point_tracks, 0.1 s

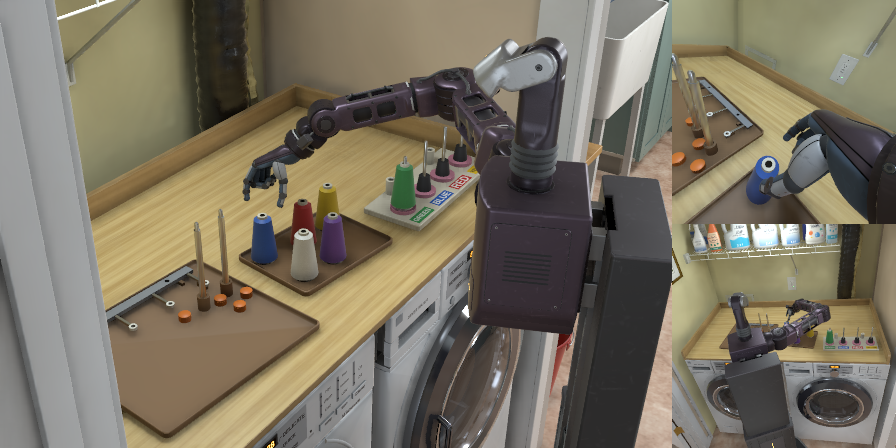R -144 -50 1844, -15 98 13, -95 -18 27, 39, tips 13 4 105, 13 75 105, 6 37 62, -8 34 56, -17 33 50. Base. Camera 1054, 0 -85 -52
0: (271.2, 138.0, 1.828)
1: (276.5, 200.3, 1.836)
2: (248.9, 195.1, 1.852)
3: (0.013, 0.004, 0.105)
4: (0.013, 0.075, 0.105)
5: (0.006, 0.037, 0.062)
6: (-0.008, 0.034, 0.056)
7: (-0.017, 0.033, 0.050)
base: (0.000, 0.000, 0.000)

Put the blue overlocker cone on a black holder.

0: (270.8, 151.3, 1.837)
1: (276.0, 213.3, 1.845)
2: (248.7, 208.0, 1.861)
4: (0.013, 0.075, 0.106)
